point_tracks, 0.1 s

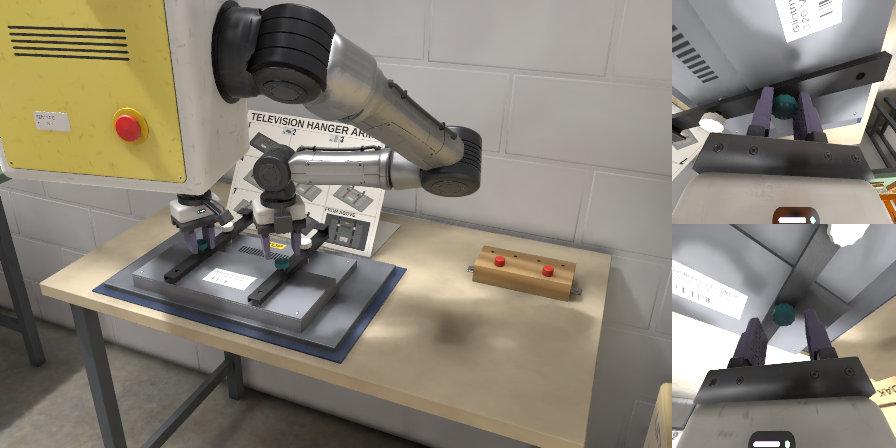R -110 48 1256, 1 89 46, 96 -13 24, 48. L -291 41 1346, 1 89 45, -81 27 -52, 27. Base. Camera 1531, -1 -89 -45
0: (277.1, 192.5, 1.201)
1: (263.3, 249.6, 1.248)
2: (296.7, 244.7, 1.264)
10: (193.2, 191.0, 1.292)
11: (189.0, 245.3, 1.334)
12: (209.4, 239.0, 1.359)
base: (0.000, 0.000, 0.000)

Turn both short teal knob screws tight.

0: (277.6, 201.0, 1.210)
1: (263.9, 257.6, 1.255)
2: (297.1, 252.7, 1.272)
10: (193.4, 191.3, 1.293)
11: (195.1, 243.8, 1.341)
12: (203.7, 241.2, 1.352)
